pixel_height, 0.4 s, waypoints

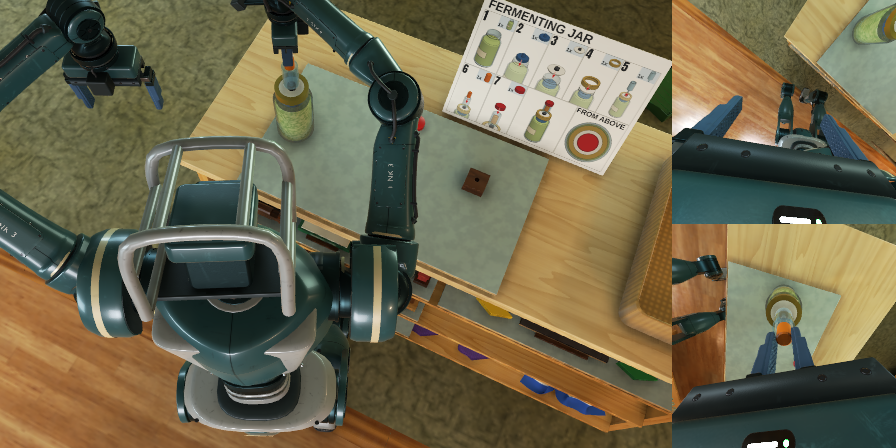R -95 998 795, -1 100 1, -5 -1 100, 21. L -365 874 598, 0 100 0, 100 0 -2, 110. Base. Camera 1292, 0 92 39, 100 0 0

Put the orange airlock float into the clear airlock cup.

R288061270500500500490 L122099418 B500500500
